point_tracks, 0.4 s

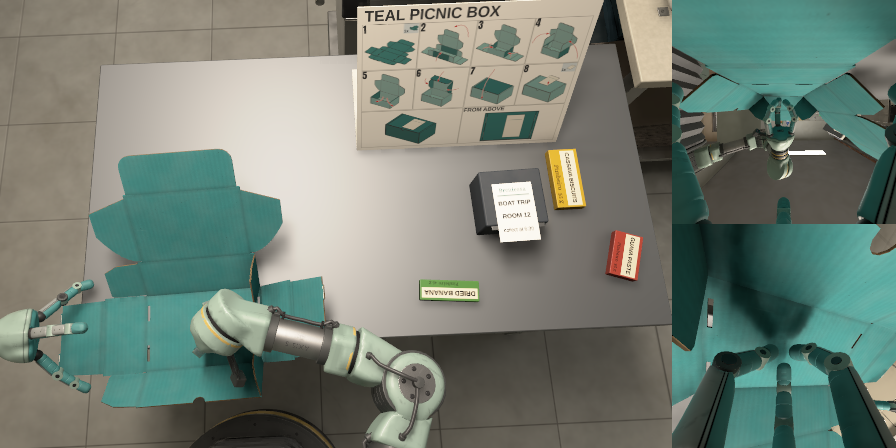R -225 201 965, -29 25 92, -95 -20 -24, 15, tips 0 -16 147, 13 8 146, -14 8 147. L -432 194 923, 93 3 37, -25 -70 67, 142, tips 0 109 127, 94 -54 130, -93 -54 130. Base. Camera 1016, 0 -25 -97
0: (219.5, 326.3, 0.854)
1: (223.8, 332.1, 0.969)
2: (204.7, 329.2, 0.961)
3: (0.000, -0.016, 0.147)
4: (0.013, 0.008, 0.146)
5: (-0.014, 0.008, 0.147)
10: (15.1, 335.2, 0.878)
11: (95.6, 295.3, 0.977)
12: (89.9, 372.1, 0.869)
13: (0.000, 0.109, 0.127)
14: (0.094, -0.054, 0.130)
15: (-0.093, -0.054, 0.130)
base: (0.000, 0.000, 0.000)

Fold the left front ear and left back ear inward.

0: (221.3, 327.4, 0.871)
1: (225.5, 333.1, 0.987)
2: (206.5, 330.4, 0.978)
4: (0.014, 0.008, 0.147)
5: (-0.013, 0.008, 0.147)
10: (31.0, 336.1, 0.885)
11: (106.1, 297.5, 0.995)
12: (108.2, 372.5, 0.891)
14: (0.095, -0.055, 0.128)
15: (-0.095, -0.056, 0.128)
